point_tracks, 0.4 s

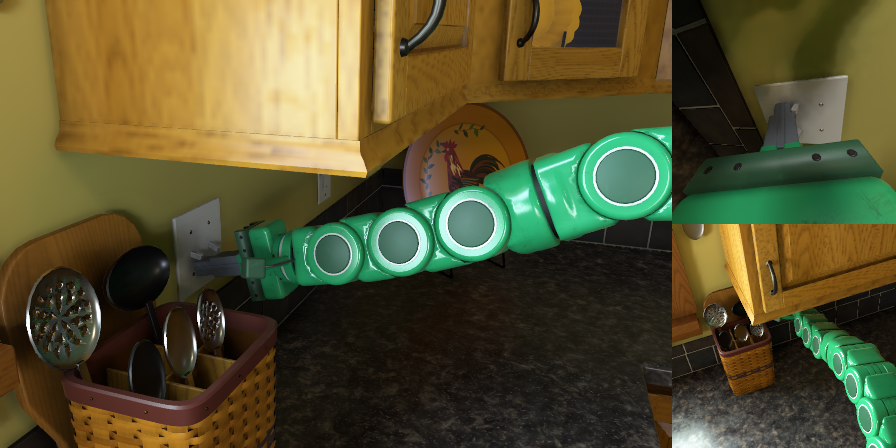R -176 57 834, -90 11 43, -22 -96 -20, 0. Camera 532, 1 -95 -30
0: (281.9, 257.0, 0.782)
1: (208.4, 271.5, 0.836)
2: (204.6, 257.7, 0.832)

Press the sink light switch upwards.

0: (281.1, 251.7, 0.781)
1: (207.6, 266.3, 0.835)
2: (203.8, 252.4, 0.831)
